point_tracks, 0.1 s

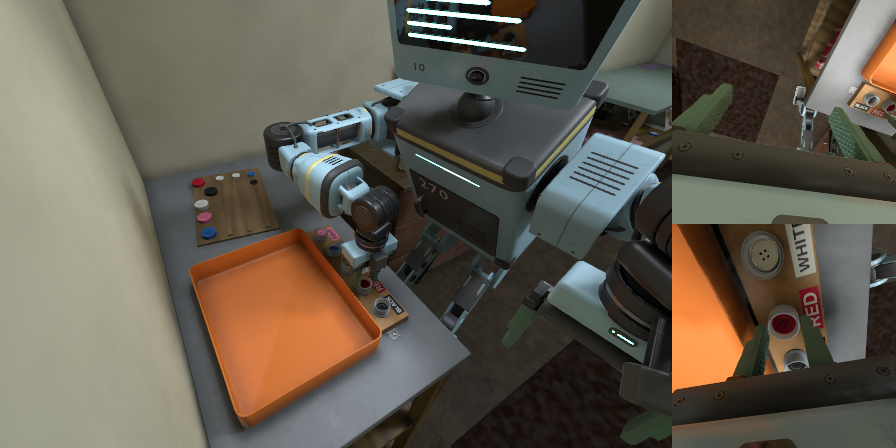R 68 129 726, -3 76 65, 87 -29 39, 37. L 244 162 327, -2 76 64, -62 -52 59, 110. Base. Camera 628, 3 -76 -65
0: (369.4, 241.0, 0.649)
1: (353.8, 282.5, 0.715)
2: (374.1, 273.7, 0.737)
10: (642.5, 310.4, 0.250)
11: (508.4, 332.1, 0.366)
12: (641.2, 433.5, 0.289)
base: (0.000, 0.000, 0.000)

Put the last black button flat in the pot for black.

0: (368.4, 236.5, 0.645)
1: (352.8, 278.7, 0.712)
2: (373.2, 270.0, 0.734)
